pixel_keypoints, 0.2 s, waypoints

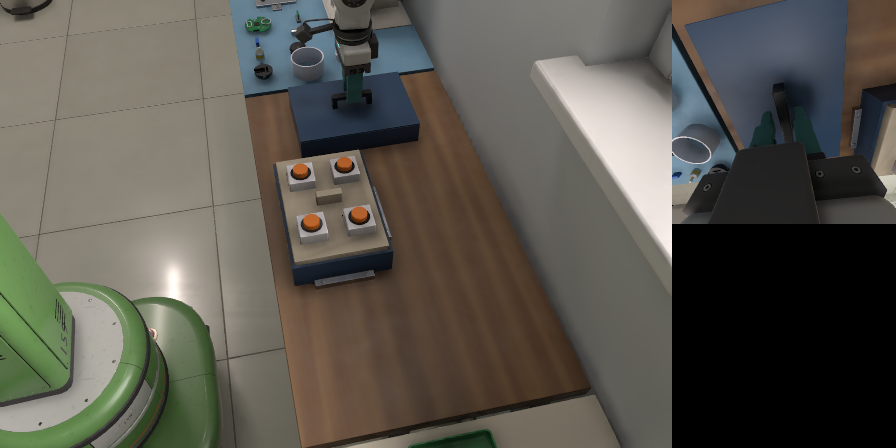R 32 -262 1161, 2 62 78, 20 77 -61, 27. Base. Camera 832, -2 -62 -78

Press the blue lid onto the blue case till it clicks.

R515231509513297509518319509
